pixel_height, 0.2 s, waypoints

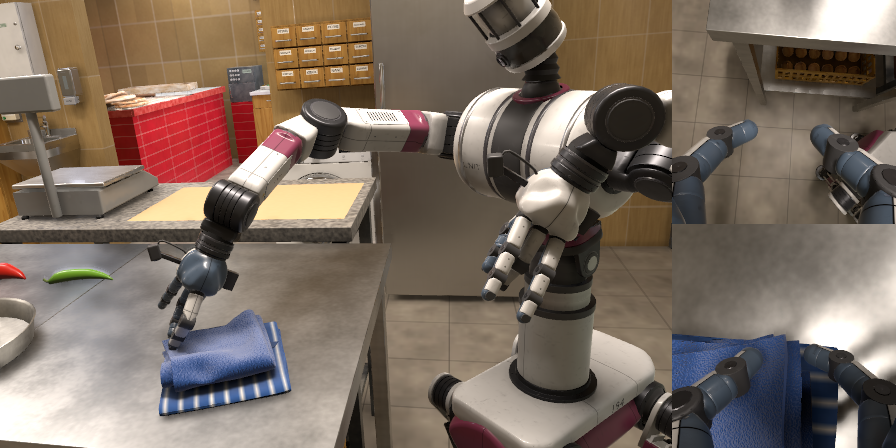R -303 440 787, -48 83 -27, -34 11 94, 30, tips 0 -25 145, 23 102 129, 0 23 147, -23 99 132. L 179 296 630, -56 82 12, 20 0 98, 39, tips 0 29 145, 23 -103 129, 0 -28 147, -23 -102 129. Camera 446, -3 32 95, 100 8 0

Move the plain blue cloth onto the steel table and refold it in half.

R175334005499501500490t500505500i500501500m500494500r500503497 L493271151499501501499t500500500i500501500m500500500r500500500
